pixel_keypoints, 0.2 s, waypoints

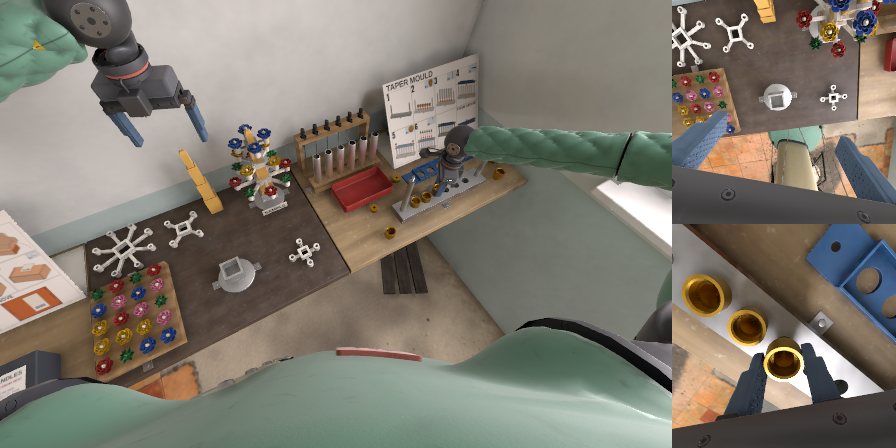R 351 -123 985, 0 52 85, 16 -84 52, 35. L -311 -164 540, 0 52 85, 99 -10 6, 110. Base. Camera 840, 0 -52 -85

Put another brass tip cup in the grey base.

R611411510600451518599445499 L296276498370364499299372499 B500500500
